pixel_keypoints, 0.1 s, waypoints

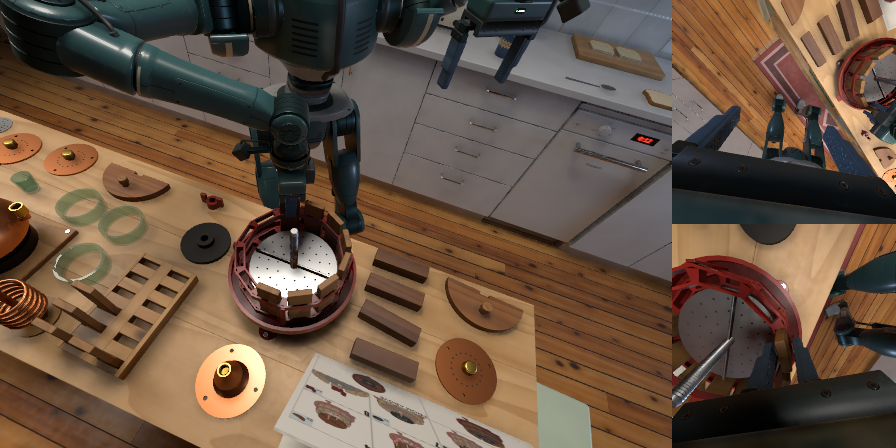R -96 -39 654, -11 60 80, -17 -80 58, 24. L 234 -249 528, -11 59 80, -94 21 -28, 110. Base. Camera 653, 11 -59 -80

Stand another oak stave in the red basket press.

R452394470454474473452450475 L676155500 B500500500
